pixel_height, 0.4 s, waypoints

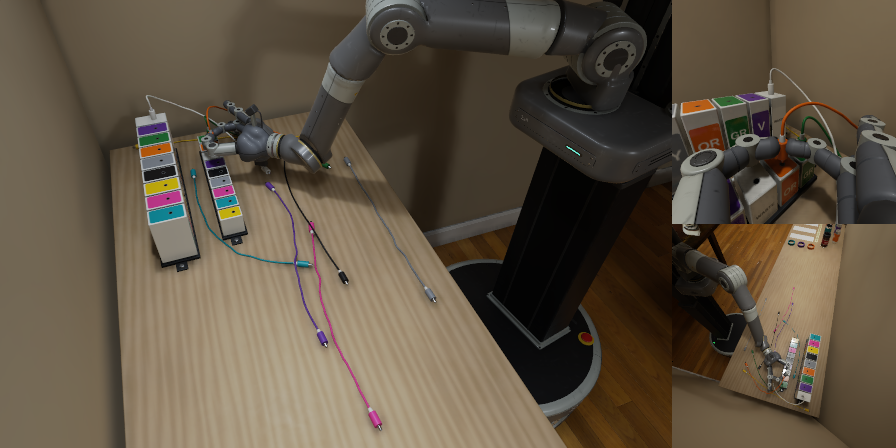R -321 723 1061, -93 6 35, 35 5 93, 5, tips 0 -17 157, 30 105 172, 0 11 159, -30 104 173. Base. Camera 813, 0 70 71, 100 0 0

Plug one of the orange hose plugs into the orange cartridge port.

R210138076500500500495t500520487i500504497m500468475r500501500 B500500500
